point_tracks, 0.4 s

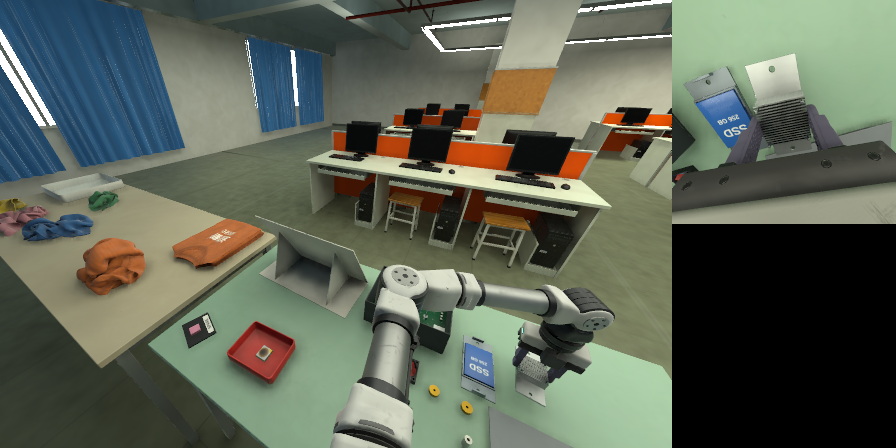R 493 361 561, 1 86 51, 82 29 -49, 55. Base. Camera 671, 0 -86 -51
0: (555.4, 338.7, 0.500)
1: (513.5, 358.6, 0.580)
2: (551.3, 376.8, 0.542)
base: (0.000, 0.000, 0.000)

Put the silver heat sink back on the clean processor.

0: (519.2, 302.4, 0.522)
1: (487.2, 324.3, 0.607)
2: (514.1, 344.2, 0.559)
